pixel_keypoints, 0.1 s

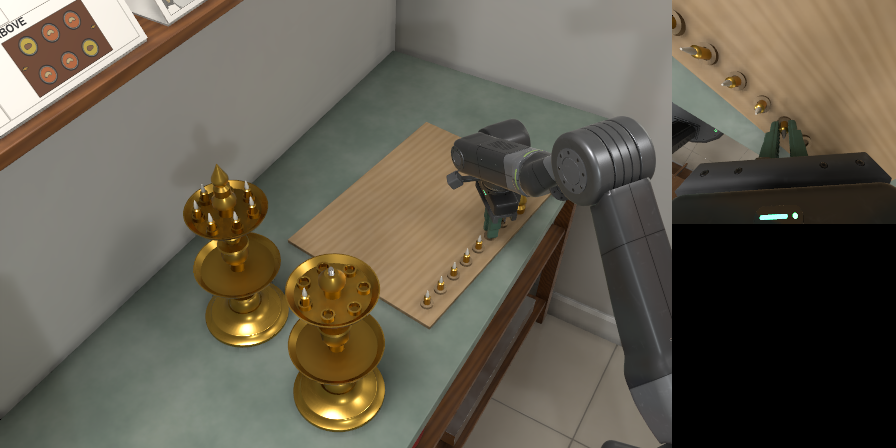R 316 9 1481, 4 70 71, -18 -70 69, 12. Base. Camera 1912, -4 -70 -72

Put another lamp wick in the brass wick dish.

R661435495655506498652495493 B500500500
